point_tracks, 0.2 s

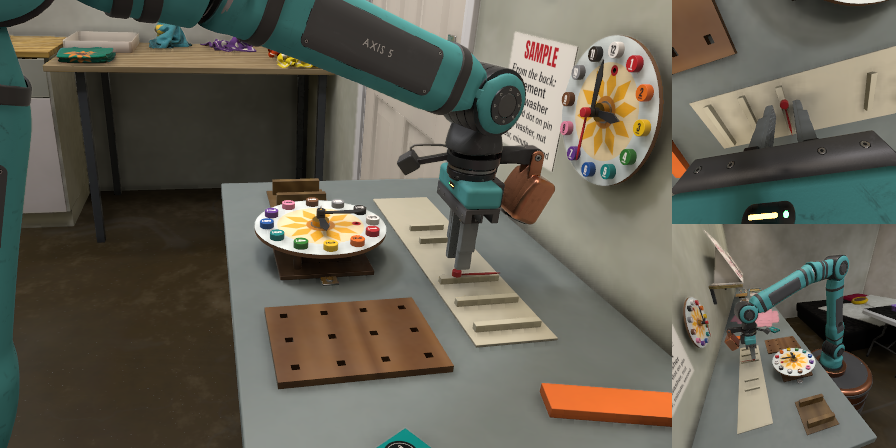R 174 44 835, -5 91 41, -17 -41 90, 25. Base. Camera 414, 5 -91 -41
0: (469.4, 174.1, 0.786)
1: (463.1, 261.5, 0.815)
2: (451.9, 246.9, 0.855)
base: (0.000, 0.000, 0.000)

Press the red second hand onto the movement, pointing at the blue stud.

0: (469.7, 174.6, 0.786)
1: (463.7, 262.0, 0.815)
2: (452.4, 247.4, 0.855)
